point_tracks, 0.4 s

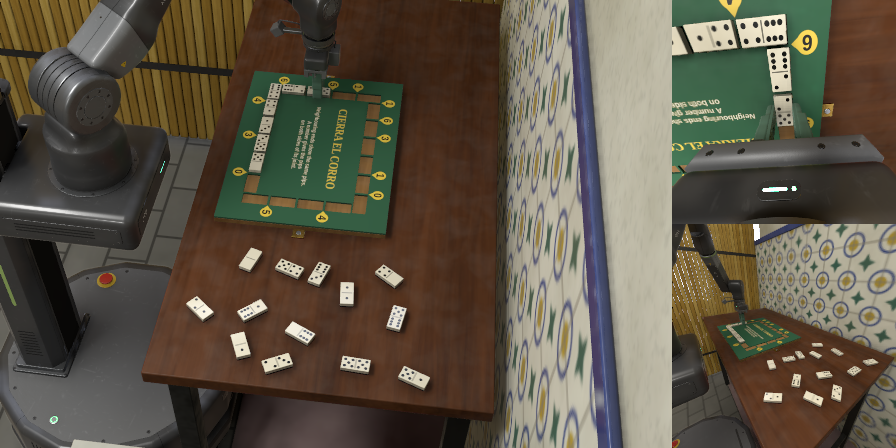R -38 -296 2050, -1 66 75, 12 -74 66, 23. Base. Camera 1373, 1 -66 -75
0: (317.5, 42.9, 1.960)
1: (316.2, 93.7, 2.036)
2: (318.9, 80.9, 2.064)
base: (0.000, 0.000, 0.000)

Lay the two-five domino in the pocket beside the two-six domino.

0: (317.7, 42.9, 1.960)
1: (316.0, 96.0, 2.030)
2: (319.6, 78.7, 2.069)
